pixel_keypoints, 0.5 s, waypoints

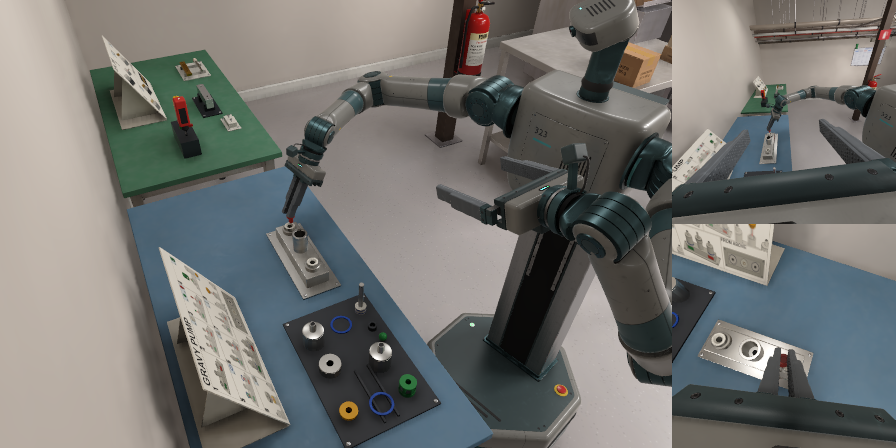R -141 -37 1487, -37 86 36, -61 -51 60, 13. L 241 -78 853, -43 -32 85, 88 -38 30, 128. Base. Camera 1076, -1 -76 -65

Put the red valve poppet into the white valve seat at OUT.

R464429513451483516448478511 L690459500671409500603454500 B500500500
